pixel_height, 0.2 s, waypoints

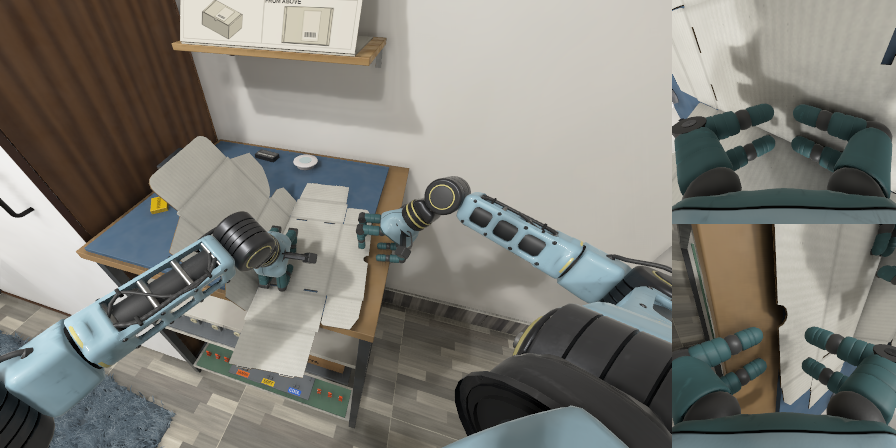R 72 491 440, -60 79 11, -78 -61 14, 36, tips 19 -26 111, 19 26 110, -19 26 111, -19 -26 111. L -113 489 403, 10 84 53, -15 54 -83, 16, tips 19 15 108, 19 -17 109, -19 -17 109, -19 15 108. Base. Head -33 43. Camera 506, 0 68 73, 100 0 0

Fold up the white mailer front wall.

R357247013499499501499t500500500i500501500m500501501r500500500 L285262009503499500508t500508505i500500500m500500500r500508505 B500501500 E501500
